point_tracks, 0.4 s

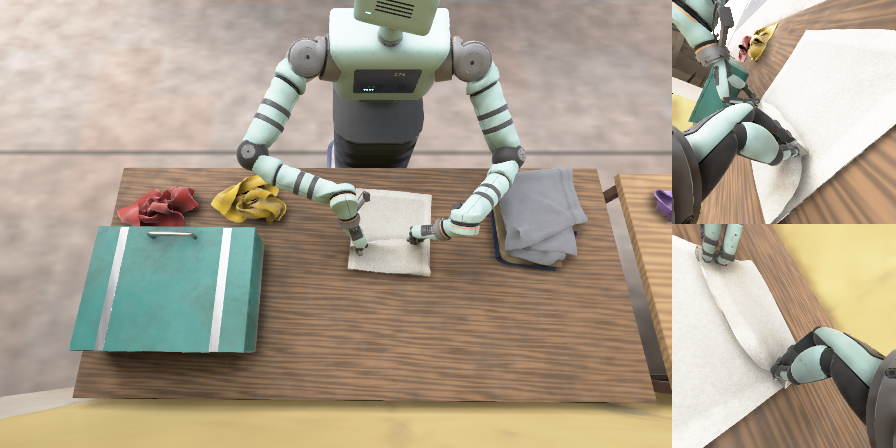R 72 69 1147, 1 34 94, 40 86 -32, 0, tips 10 37 104, 17 36 103, 2 48 106. L 254 53 1146, 1 45 89, 99 9 -5, 0, tips 14 -31 105, 18 -43 106, 5 -41 105. Base. Camera 1135, -1 -33 -94
0: (359.8, 232.7, 1.034)
1: (356.5, 242.0, 1.150)
2: (359.1, 247.5, 1.143)
3: (0.010, 0.037, 0.104)
4: (0.017, 0.036, 0.103)
5: (0.002, 0.048, 0.106)
10: (423.4, 222.7, 1.039)
11: (418.6, 239.9, 1.146)
12: (412.2, 239.4, 1.147)
13: (0.014, -0.031, 0.105)
14: (0.018, -0.043, 0.106)
15: (0.005, -0.041, 0.105)
base: (0.000, 0.000, 0.000)

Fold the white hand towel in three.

0: (360.2, 230.6, 1.044)
1: (356.9, 239.6, 1.160)
2: (359.5, 245.1, 1.154)
3: (0.017, 0.070, 0.084)
4: (0.015, 0.020, 0.094)
5: (0.004, 0.032, 0.098)
10: (422.8, 220.9, 1.052)
11: (417.9, 237.5, 1.160)
12: (411.6, 236.8, 1.161)
13: (0.017, -0.066, 0.085)
14: (0.015, -0.020, 0.092)
15: (0.005, -0.031, 0.099)
